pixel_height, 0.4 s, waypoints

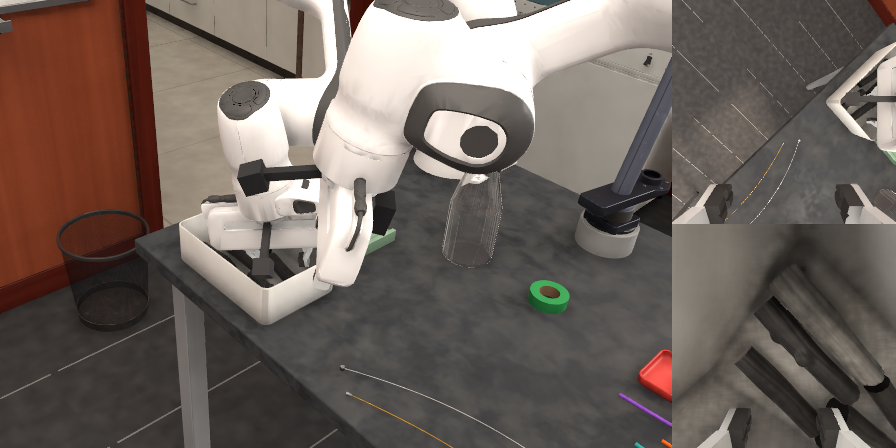R -41 648 892, 19 98 10, -98 18 12, 51. L 15 440 632, -23 97 10, 0 -10 99, 80. Camera 690, 3 54 84, 100 -6 0

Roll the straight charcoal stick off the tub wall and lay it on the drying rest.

R282266027499500500500 L323245250
